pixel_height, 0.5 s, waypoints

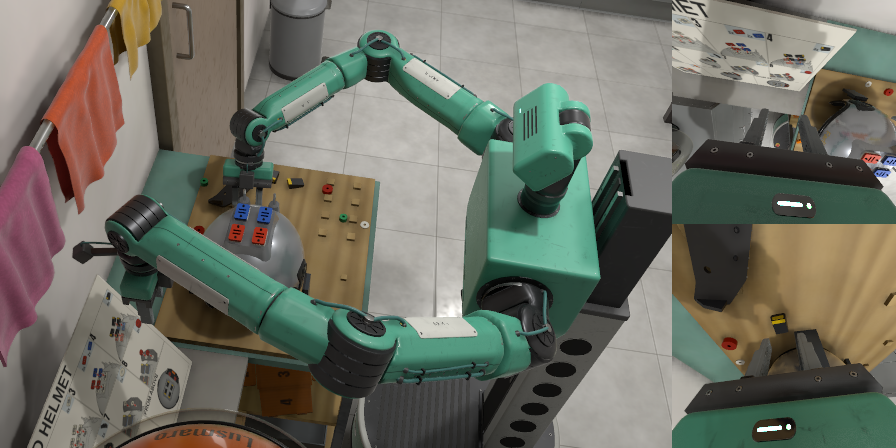R -88 1271 1121, 0 93 -37, 100 -1 -3, 39. L -215 1038 690, 0 100 0, 11 0 99, 45. Base. Camera 1350, 7 75 65, 100 -10 0

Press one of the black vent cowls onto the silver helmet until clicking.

R246214065500500500500 L151303312 B500500500
